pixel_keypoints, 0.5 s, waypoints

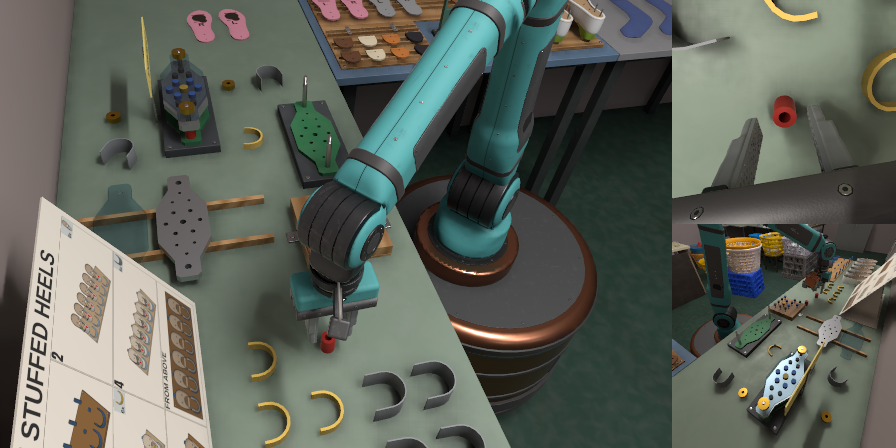R -9 155 827, -7 69 72, -96 14 -23, 42. Camera 1512, 7 -69 -72

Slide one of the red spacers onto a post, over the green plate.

R497597523512663520472675520
